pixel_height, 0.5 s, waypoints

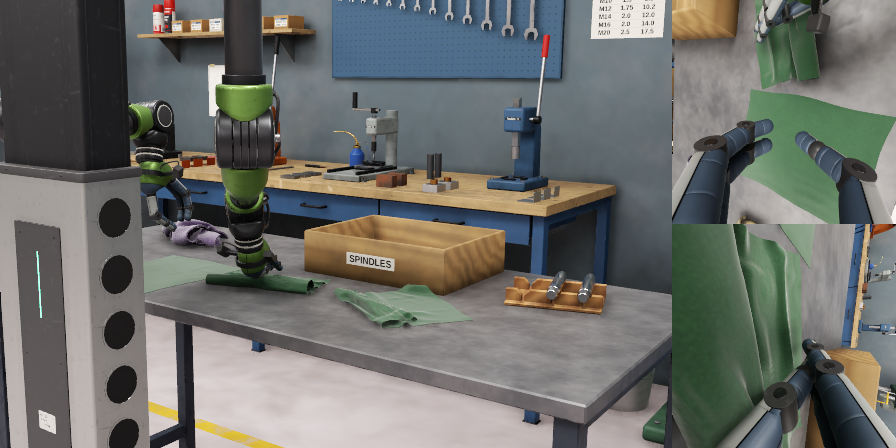R -149 447 1860, 23 58 78, 17 -81 56, 0, tips 0 30 138, 12 30 158, -12 31 158. L -358 321 1880, 38 89 24, -49 41 -77, 24, tips 0 21 146, 12 -20 146, -12 -20 146. Base. Camera 458, 0 17 99, 100 0 0

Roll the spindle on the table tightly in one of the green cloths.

R270275010501500500500t500530466i500487499m500486499 L176219137500500500501t500501500i500500500m500500500 B500500500
